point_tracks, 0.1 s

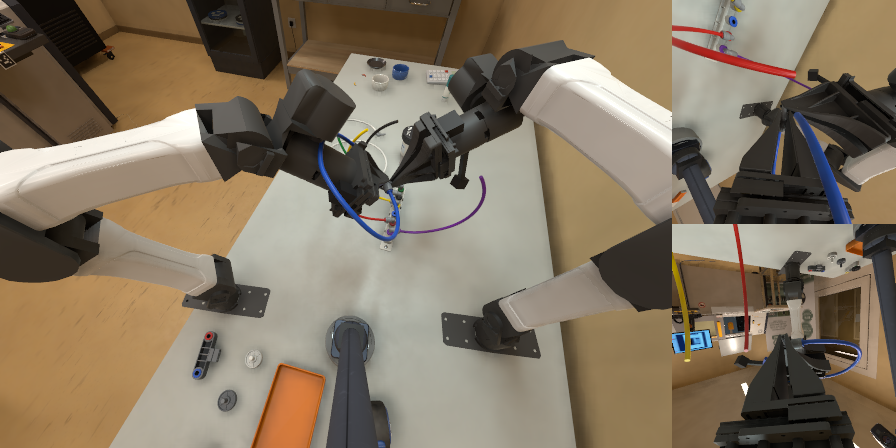R 110 -77 462, -88 42 23, 30 86 -42, 5. L 81 -80 449, 81 29 52, 59 -51 -63, 9. Camera 599, -1 -53 -85
0: (459.9, 149.1, 0.435)
1: (392.3, 175.5, 0.467)
2: (397.7, 186.2, 0.457)
10: (325.0, 148.1, 0.387)
11: (386.5, 172.8, 0.440)
12: (375.0, 182.9, 0.458)

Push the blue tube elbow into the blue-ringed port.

0: (460.2, 149.0, 0.434)
1: (390.9, 172.3, 0.470)
2: (399.6, 189.4, 0.453)
10: (325.0, 148.1, 0.387)
11: (384.6, 174.4, 0.443)
12: (376.8, 181.3, 0.455)
